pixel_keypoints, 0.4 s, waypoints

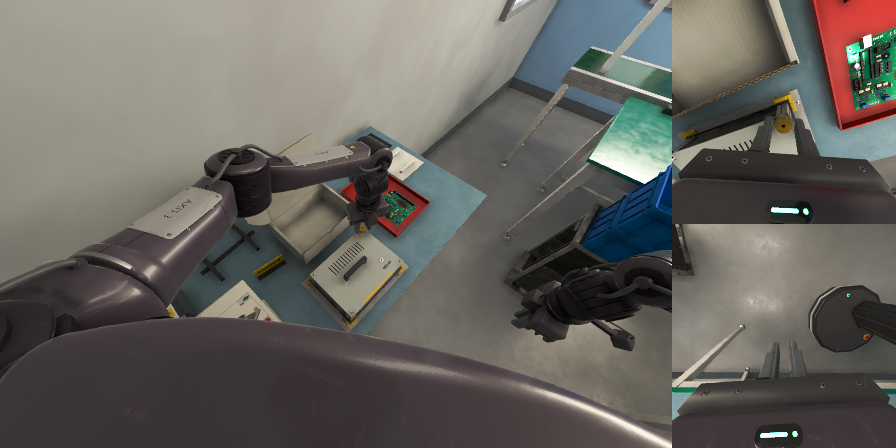R 437 227 575, -1 53 85, -63 65 -41, 12. L 85 11 769, 0 53 85, 95 -27 17, 30. Base. Head 10 58. Camera 741, 0 -53 -85

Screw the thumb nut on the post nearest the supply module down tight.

R721623500684633500680649500 L530470500528494510523513489 B500500500 E500500
